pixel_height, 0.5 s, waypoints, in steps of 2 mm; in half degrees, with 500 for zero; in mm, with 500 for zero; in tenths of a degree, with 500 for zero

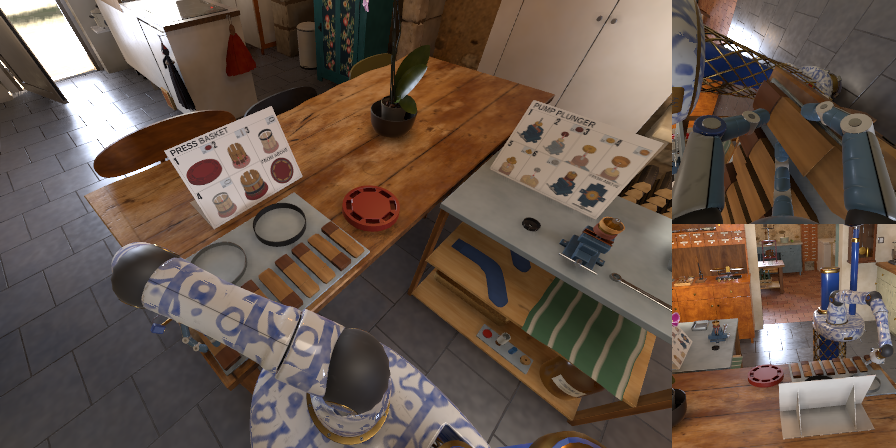R -318 772 261, 53 64 -55, -45 77 46, 45, tips 0 -27 144, 30 13 146, -29 13 145. Base. Camera 1586, 0 76 65, 100 0 0

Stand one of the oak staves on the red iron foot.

R223314435519516516478t500506498i480492492m520492492 B500500500
